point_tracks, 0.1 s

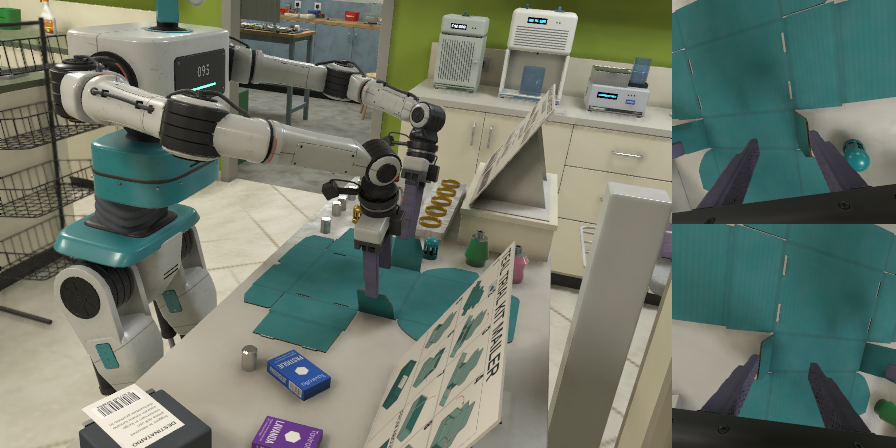R 80 99 1159, 4 77 64, 35 -61 71, 70. L 157 20 1363, -17 98 8, 30 -2 95, 71. Base. Camera 1415, 8 -92 -38
0: (377.4, 226.7, 1.082)
1: (370.1, 291.5, 1.127)
2: (384.2, 259.8, 1.191)
10: (415.3, 178.8, 1.354)
11: (409.2, 231.3, 1.406)
12: (401.5, 232.8, 1.320)
base: (0.000, 0.000, 0.000)

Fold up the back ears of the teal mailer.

0: (379.2, 226.6, 1.093)
1: (373.5, 287.8, 1.149)
2: (387.2, 254.0, 1.206)
10: (414.1, 181.7, 1.346)
11: (406.3, 236.1, 1.388)
12: (399.1, 234.1, 1.301)
